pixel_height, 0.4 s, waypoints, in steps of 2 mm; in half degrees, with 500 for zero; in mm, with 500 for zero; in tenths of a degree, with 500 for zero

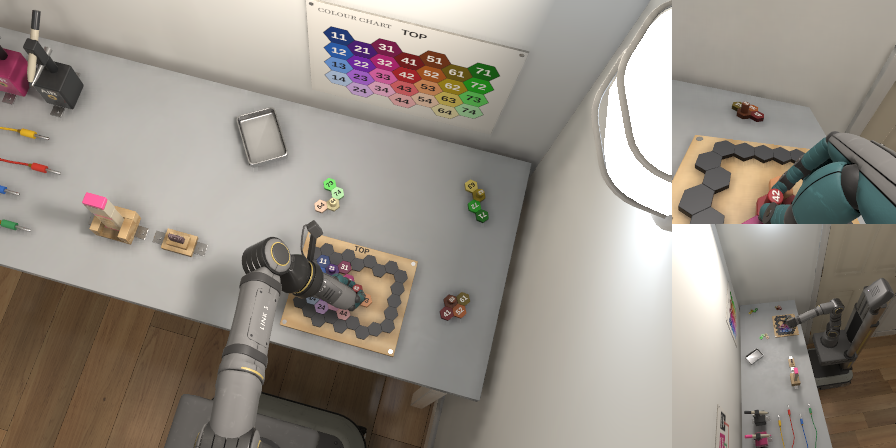R 34 1311 295, 35 89 30, 70 -4 -72, 3, tips 13 28 104, 13 50 106, 6 37 56. Base. Camera 2144, 0 95 30, 100 0 0

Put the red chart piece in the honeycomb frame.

R349287416500500500498t500504499i501493498m500500500 B500500500
